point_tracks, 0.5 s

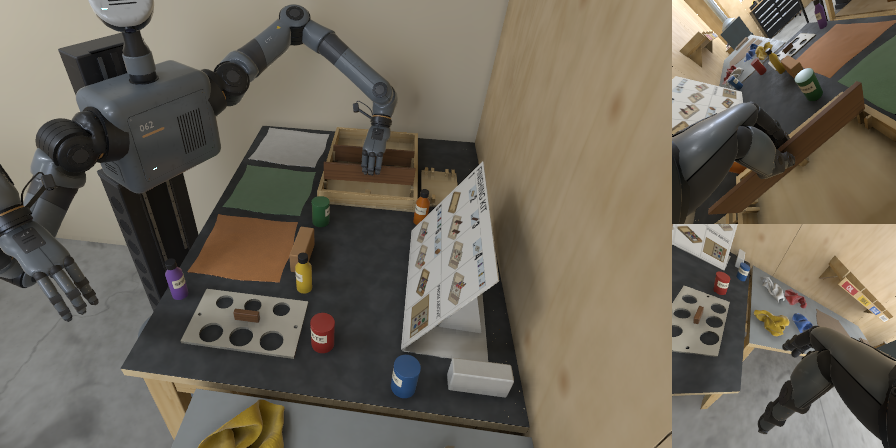R -489 116 807, -1 77 64, 78 40 -47, 96, tips 17 -13 122, 29 106 123, 6 107 125, -18 107 121. L 103 -173 1387, -4 76 65, 23 -63 75, 2, tips 17 -36 123, 24 -55 124, 6 -53 124, -13 -51 120. Base. Camera 1679, 1 -77 -64
0: (41.0, 237.3, 0.731)
1: (53.0, 271.8, 0.835)
2: (84.6, 301.6, 0.780)
3: (0.017, -0.013, 0.122)
4: (0.029, 0.106, 0.123)
5: (0.006, 0.107, 0.125)
6: (-0.018, 0.107, 0.121)
10: (371.0, 134.4, 1.309)
11: (368.2, 166.4, 1.395)
12: (367.0, 170.1, 1.379)
13: (0.017, -0.036, 0.123)
14: (0.024, -0.055, 0.124)
15: (0.006, -0.053, 0.124)
16: (-0.013, -0.051, 0.120)
base: (0.000, 0.000, 0.000)

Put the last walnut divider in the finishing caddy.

0: (40.8, 237.4, 0.731)
1: (52.8, 272.0, 0.835)
2: (84.4, 301.7, 0.780)
10: (370.8, 135.6, 1.312)
11: (368.5, 167.9, 1.397)
12: (367.2, 171.2, 1.382)
13: (0.020, -0.062, 0.112)
14: (0.023, -0.040, 0.118)
15: (0.006, -0.044, 0.119)
16: (-0.013, -0.048, 0.119)
